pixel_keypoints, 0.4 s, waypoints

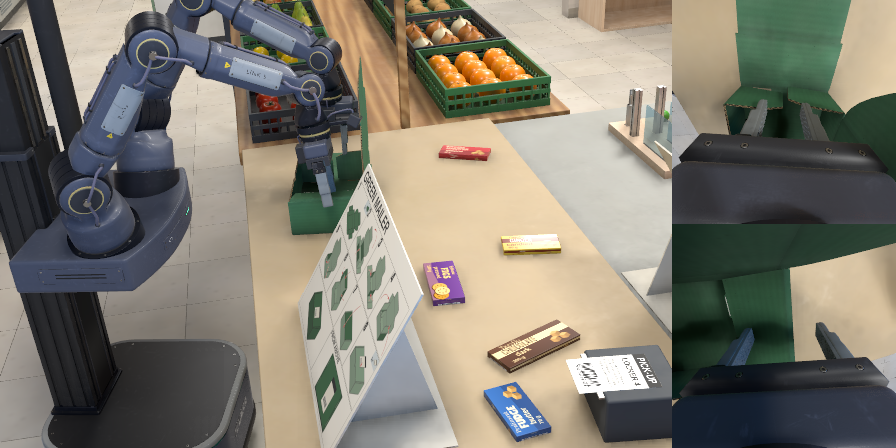R -15 -63 1762, 21 92 32, -6 34 -94, 85. L -8 -174 1977, 8 88 47, 100 -5 -8, 45. Base. Camera 859, -9 -88 -47

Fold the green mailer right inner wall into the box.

R479375497493446491491465511 L492319502511390502481393502 B500500500
